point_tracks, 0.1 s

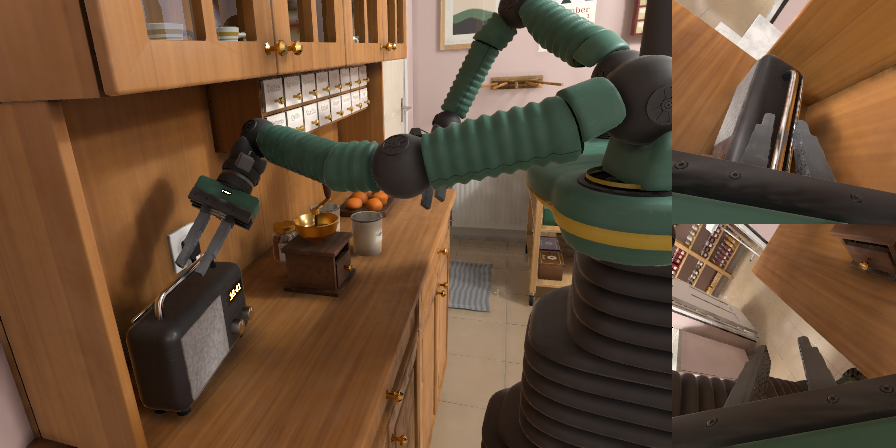R 222 -57 1079, -26 78 -58, -56 37 74, 34. L -237 65 775, -37 86 -36, -92 -39 3, 24. Base. Camera 1353, -6 -94 -33
0: (438.8, 161.4, 1.148)
1: (440.5, 193.1, 1.059)
2: (423.7, 202.8, 1.099)
10: (224.4, 201.5, 0.818)
11: (179.2, 257.6, 0.776)
12: (203.6, 267.9, 0.775)
base: (0.000, 0.000, 0.000)

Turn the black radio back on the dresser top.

10: (220.6, 208.1, 0.813)
11: (174.7, 264.7, 0.771)
12: (199.2, 275.3, 0.770)
